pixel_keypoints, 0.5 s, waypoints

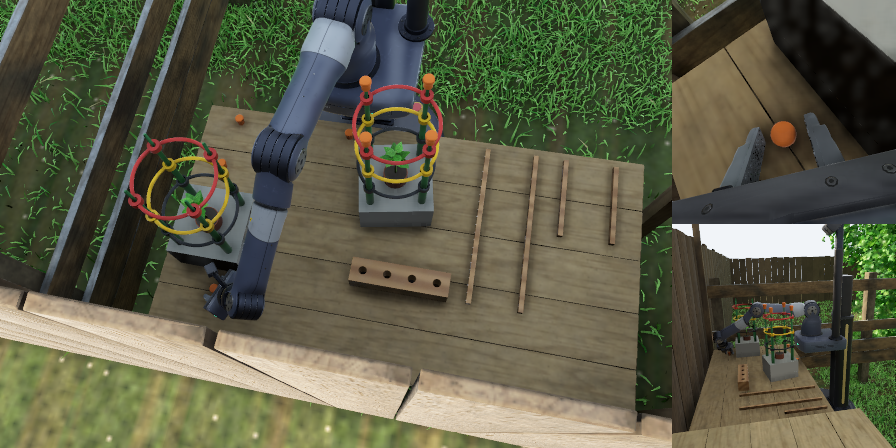R -305 162 1474, -48 -5 88, 52 -82 24, 44. Base. Camera 2087, -8 -33 -94

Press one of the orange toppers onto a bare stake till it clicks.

R394606500375601503382589496 B500500500
